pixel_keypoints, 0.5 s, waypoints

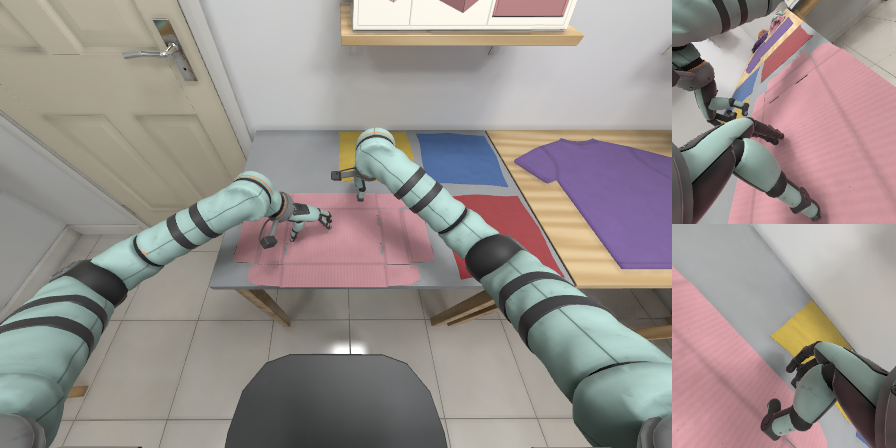R 61 -87 629, 0 69 73, -2 -73 68, 26, tips 13 12 90, 13 66 91, 6 36 62. L -65 20 578, 0 54 84, -91 34 -22, 81, tips 13 10 103, 18 -89 104, 4 -91 105. Base. Head 0 45. Camera 1280, 0 -54 -84

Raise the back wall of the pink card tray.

R524394502522459508520440512t500500500i500500500m500500500 L468473487458532476489499500t500500500m500500500 B501501501
